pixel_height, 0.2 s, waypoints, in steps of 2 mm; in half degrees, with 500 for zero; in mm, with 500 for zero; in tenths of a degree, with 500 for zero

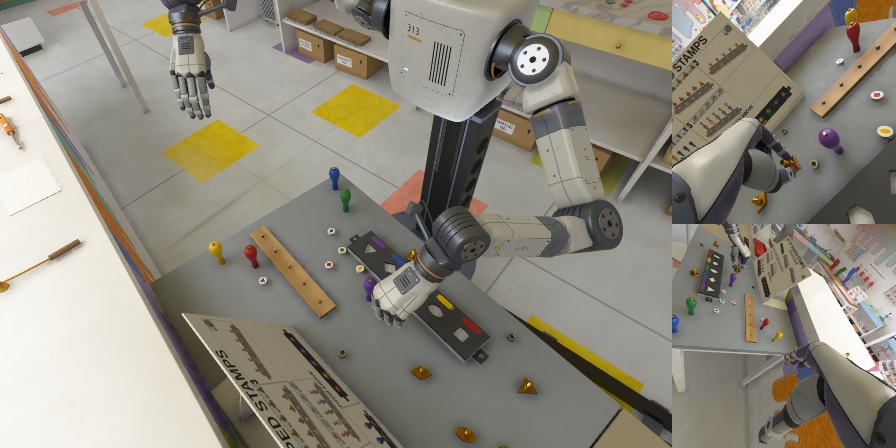R -327 525 826, 0 100 0, 7 0 -100, 96, tips 15 -12 123, 21 106 124, 4 106 125, -13 107 122, -28 104 102. L 67 711 361, -4 100 -2, 90 4 44, 3, tips 15 -33 125, 16 -58 126, 6 -44 67, -10 -41 60, -22 -40 54. Base. Camera 1638, -4 77 63, 100 5 0

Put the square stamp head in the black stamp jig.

R207097556500500500500r500500500 L439318463501494500497t501492498i501508498m500500500r500500500l501501501 B500500500
